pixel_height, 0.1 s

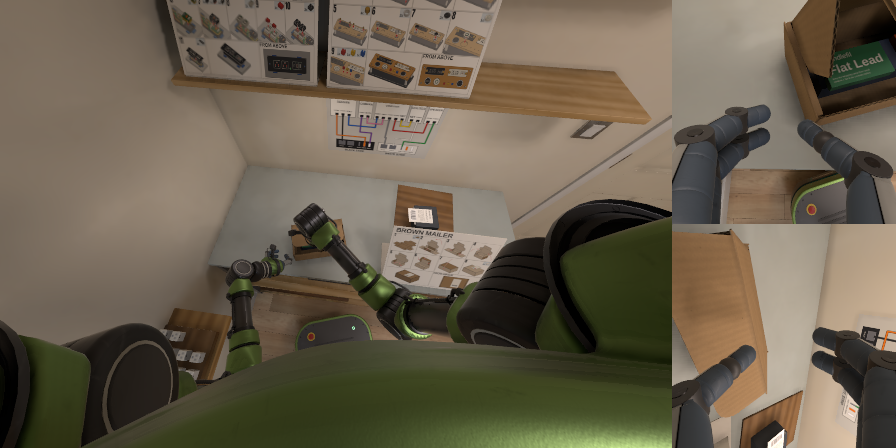R -81 756 402, -8 72 69, -9 -69 71, 50, tips 0 -34 145, 12 33 146, -12 32 146. L -232 902 324, 6 77 64, 98 9 -19, 24, tips 0 21 146, 12 -20 146, -12 -20 146. Base. Camera 1030, 0 89 47, 100 0 0

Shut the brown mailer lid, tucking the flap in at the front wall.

R312221276499498500501t500501500i500500500m500500500 L282253116514499466501t500499500i500500500m500500500 B500500500
